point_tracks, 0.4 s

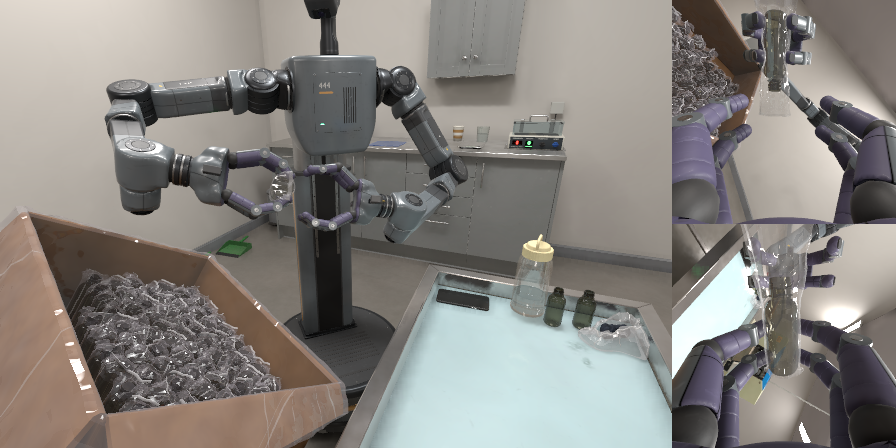R -106 -73 720, 94 15 30, 12 -99 12, 28, tips 22 -26 176, 22 22 175, -22 22 175, -22 -25 175. L -64 -71 834, -95 -13 -29, 11 -99 10, 90, tips 22 54 176, 22 -55 176, -22 -55 176, -22 55 176. Camera 619, -3 -93 -36
0: (222.0, 176.6, 0.684)
1: (281.4, 198.9, 0.717)
2: (284.5, 176.1, 0.722)
3: (0.022, -0.026, 0.176)
4: (0.022, 0.022, 0.175)
5: (-0.022, 0.022, 0.175)
6: (-0.022, -0.025, 0.175)
10: (355.2, 200.8, 0.869)
11: (310.7, 170.6, 0.839)
12: (305.3, 216.1, 0.828)
13: (0.022, 0.054, 0.176)
14: (0.022, -0.055, 0.176)
15: (-0.022, -0.055, 0.176)
16: (-0.022, 0.055, 0.176)

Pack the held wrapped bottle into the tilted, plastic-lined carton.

0: (226.3, 179.9, 0.642)
1: (284.6, 207.8, 0.691)
2: (288.1, 192.3, 0.700)
3: (0.022, -0.017, 0.173)
4: (0.022, 0.007, 0.170)
5: (-0.022, 0.008, 0.170)
6: (-0.022, -0.011, 0.171)
10: (378.3, 205.0, 0.886)
11: (335.6, 175.4, 0.857)
12: (330.5, 220.0, 0.846)
13: (0.022, 0.055, 0.176)
16: (-0.022, 0.054, 0.176)
